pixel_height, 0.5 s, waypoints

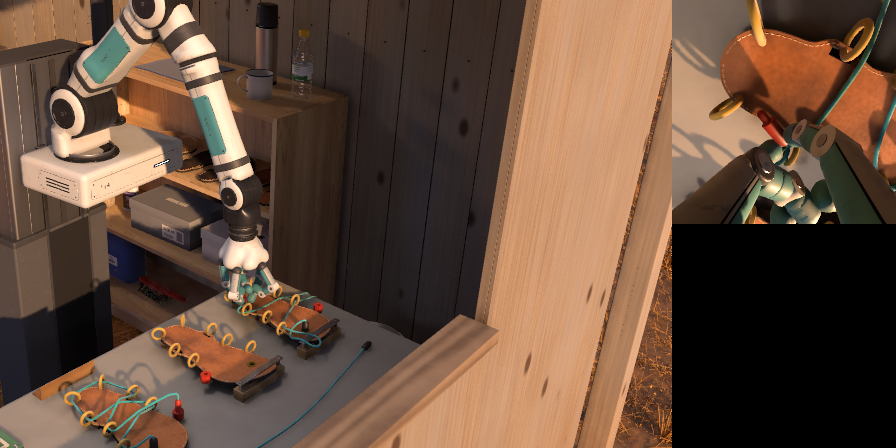R -137 918 1540, 6 100 0, 41 -3 -91, 37, tips 0 25 107, 12 -3 149, 16 22 108, -16 22 108, -10 -3 148. Base. Camera 975, 3 43 90, 100 -7 0

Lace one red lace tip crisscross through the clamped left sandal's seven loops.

R241297050500454497499t500500500i492501496m500499500r500500500l506500497 B500500500
